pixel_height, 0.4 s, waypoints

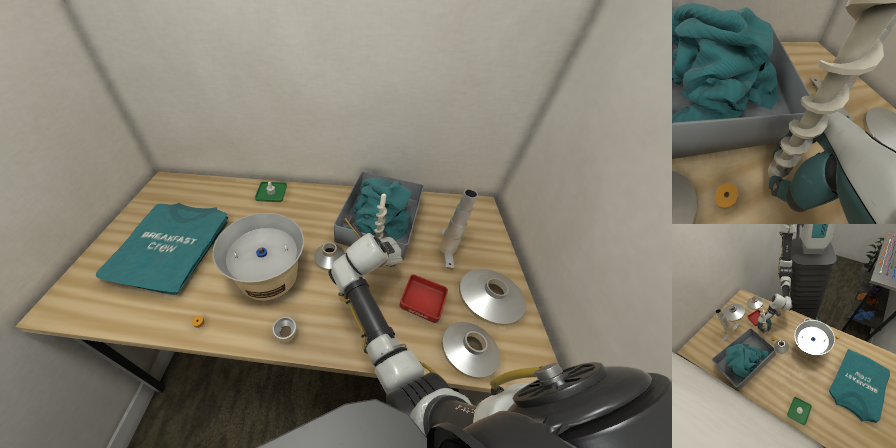R 116 685 524, -17 94 28, 83 -1 55, 17, tips 14 31 124, 23 64 125, 6 64 124, -10 43 56, -22 42 51. Base. Head -23 46. Camera 750, 0 72 70, 100 0 0

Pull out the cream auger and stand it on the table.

R380259045501521498485t502517495i499491497m500492497r500500500l500500500 B500500500 E500500
